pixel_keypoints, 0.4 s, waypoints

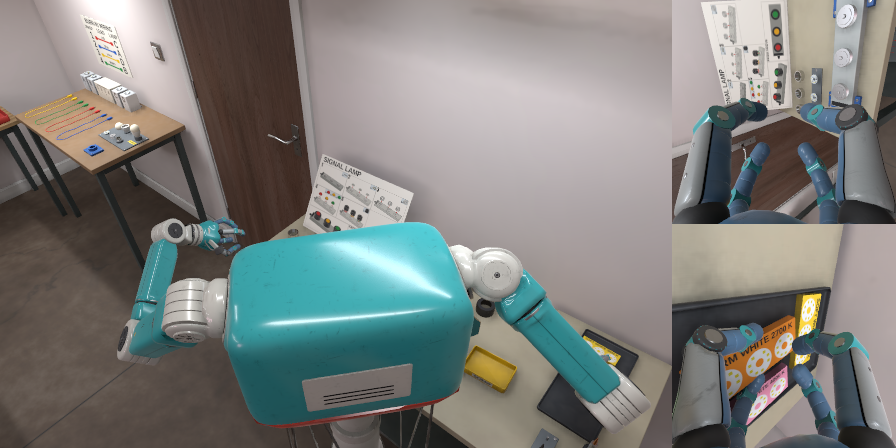R 708 383 1325, 52 12 85, 81 -39 -44, 40, tips 0 -34 123, 19 0 119, 0 20 119, -37 0 123. L -299 38 1406, 66 6 75, 19 95 -25, 44, tips 0 29 123, 29 0 123, 0 -29 123, -29 0 123. Base. Camera 1237, -7 -76 -65

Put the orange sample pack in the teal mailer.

R729690460731694453748688455t500511497i500500500m500500500r517500496 L364515500t500500500i500500500m500500500r500500500 B500500500
